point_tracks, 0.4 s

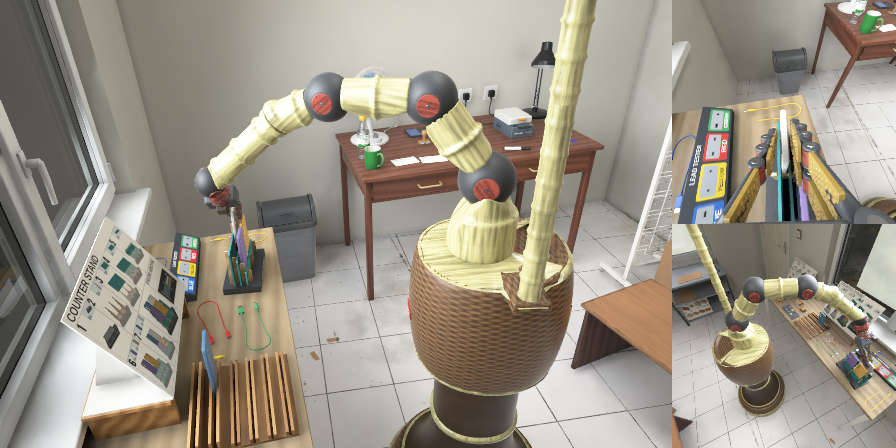R -331 -40 1562, 1 26 97, 100 -10 1, 19. Base. Camera 871, -6 -86 -51
0: (223.4, 199.3, 1.446)
1: (226.2, 211.3, 1.562)
2: (238.4, 210.1, 1.562)
base: (0.000, 0.000, 0.000)

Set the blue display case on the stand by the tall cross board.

0: (222.4, 199.6, 1.446)
1: (225.2, 211.5, 1.562)
2: (237.4, 210.3, 1.562)
